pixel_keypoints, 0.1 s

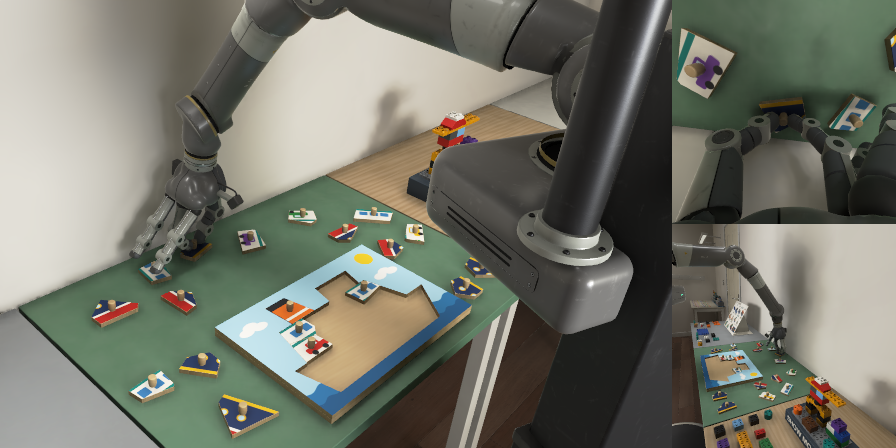R -284 28 1347, -19 79 58, -58 39 -72, 9, tips 0 -18 176, 30 124 157, 0 14 179, -30 120 162. Base. Camera 782, 9 -85 -52

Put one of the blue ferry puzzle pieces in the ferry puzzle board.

R362440495362511493355517497t500509496i500492506m500484493r500496503 B500500500
